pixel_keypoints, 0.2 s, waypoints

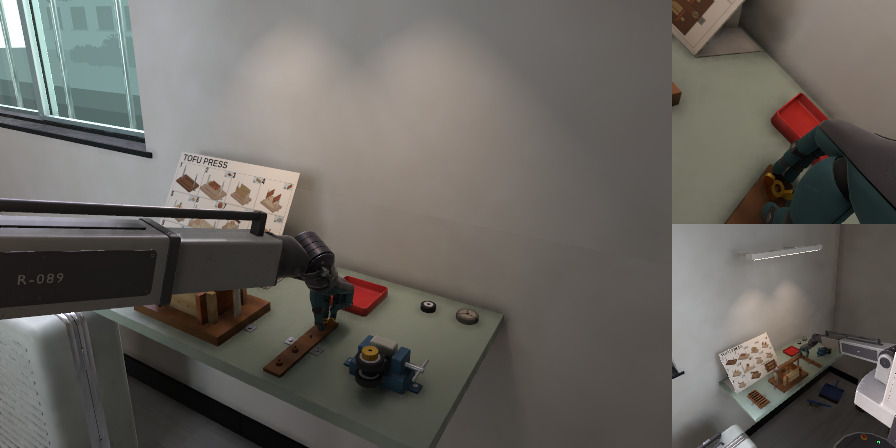R -23 204 1058, -3 93 37, 37 -33 87, 30, tips 15 25 122, 24 70 123, 6 70 123, -8 32 78, -18 32 70. Base. Camera 597, 2 -93 -36

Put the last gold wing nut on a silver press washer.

R490566502485649503492633498t500500500i500501500m500500500r500500499l500500500 B500500500
